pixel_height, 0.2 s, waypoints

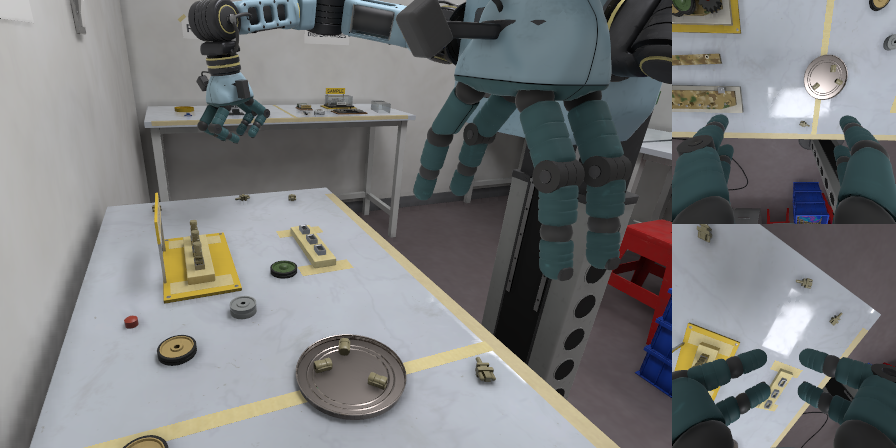R -186 182 814, 12 99 9, 63 -14 76, 27, tips 19 -22 108, 19 21 108, -19 21 108, -19 -21 108. L 118 101 268, 0 100 0, -37 0 93, 112, tips 19 66 131, 19 -66 131, -19 -66 131, -19 66 131. Base. Camera 343, 1 40 92, 100 -4 0

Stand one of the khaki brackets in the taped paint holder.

R234150137497454493507t500497502i500504501m500504501r500496501 L498209242 B500500500
